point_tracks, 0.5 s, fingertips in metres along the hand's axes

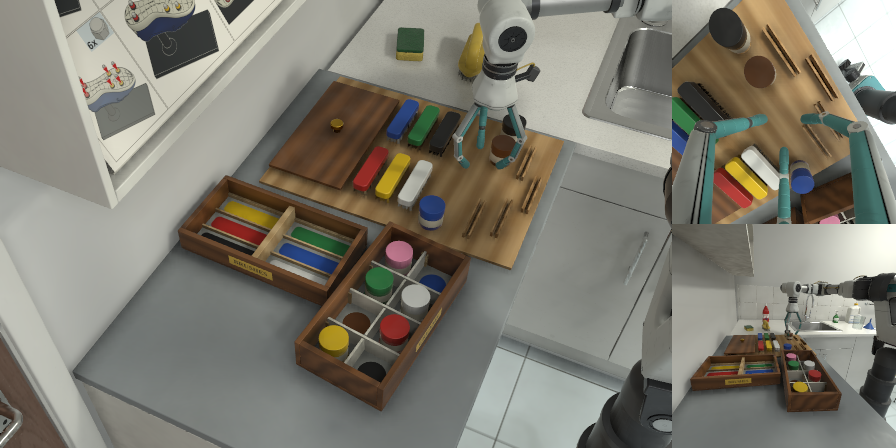R 283 -130 1460, 0 67 74, -4 74 -67, 59, tips 0 -36 200, 31 18 199, -31 18 199. Base. Camera 1087, 0 -67 -74
0: (490.6, 107.0, 1.371)
1: (479.4, 142.1, 1.487)
2: (483.1, 169.8, 1.434)
3 thumb: (0.000, -0.036, 0.200)
4 index: (0.031, 0.018, 0.199)
5 middle: (-0.031, 0.018, 0.199)
base: (0.000, 0.000, 0.000)

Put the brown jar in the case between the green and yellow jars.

0: (515.4, 83.7, 1.424)
1: (502.9, 119.1, 1.540)
2: (507.2, 145.1, 1.488)
